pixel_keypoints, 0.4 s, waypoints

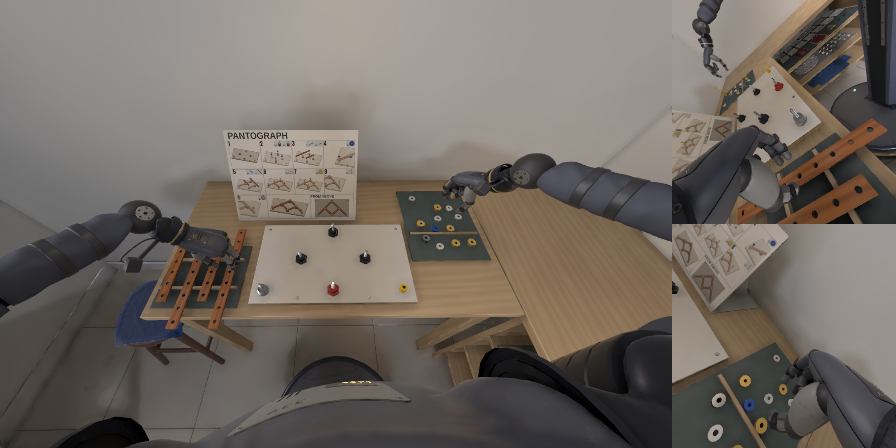R 351 -62 674, 0 61 79, -40 -73 55, 25, tips 15 19 124, 15 75 125, 7 43 74, -10 40 66, -21 39 59. L -316 114 628, 0 60 80, -100 0 -1, 31, tips 15 -24 125, 24 -70 126, 6 -70 126, -10 -40 66, -21 -39 60. Base. Head -9 53. Camera 641, 0 -61 -80

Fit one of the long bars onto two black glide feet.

R634421501620476501610460501t500500500i500500500m500500500r500500500l500500499 L374537559386568550401568550t500500500i500501499m500500500r500500501l500500500 B500500500
